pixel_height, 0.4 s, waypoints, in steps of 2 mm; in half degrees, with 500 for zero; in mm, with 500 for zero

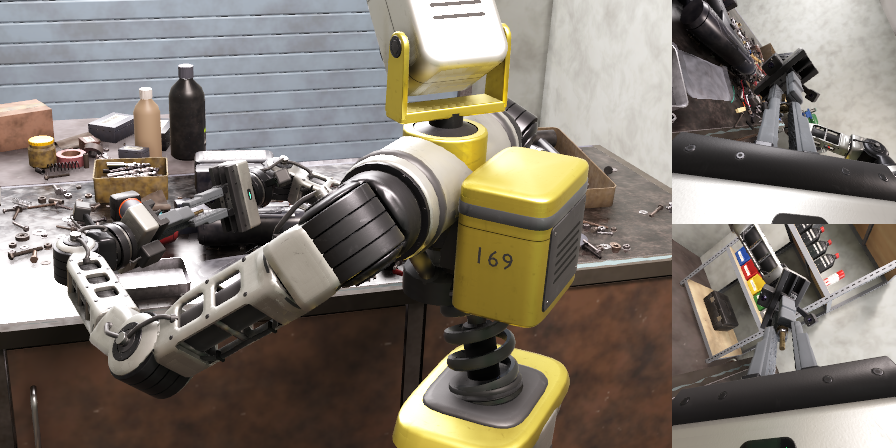R -209 603 1471, -61 0 -80, -22 -96 17, 19. L -225 605 1451, 61 0 80, 46 -81 -35, 12. Camera 1619, 1 39 92, 100 -3 0

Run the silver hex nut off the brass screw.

R193212508491500488505 L181217508509500511488
